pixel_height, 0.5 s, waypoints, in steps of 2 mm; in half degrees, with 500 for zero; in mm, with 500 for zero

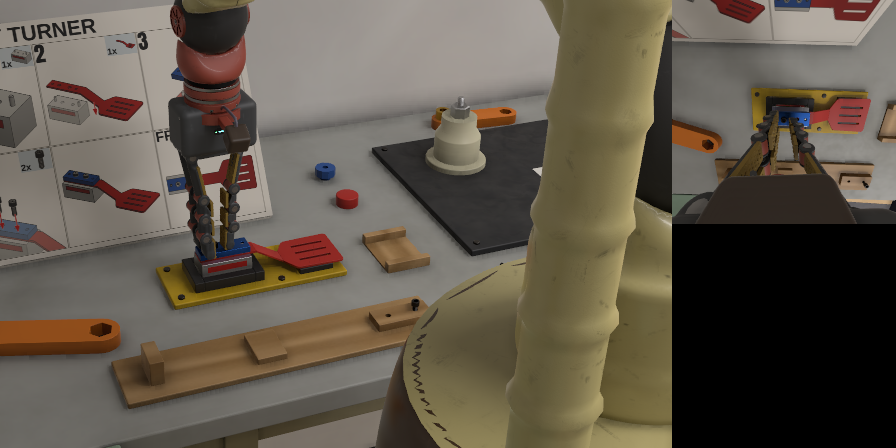R -125 703 1166, 0 100 -1, 89 1 46, 16. Camera 1594, 2 51 86, 100 -3 0

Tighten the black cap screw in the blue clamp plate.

R218231446500363500500
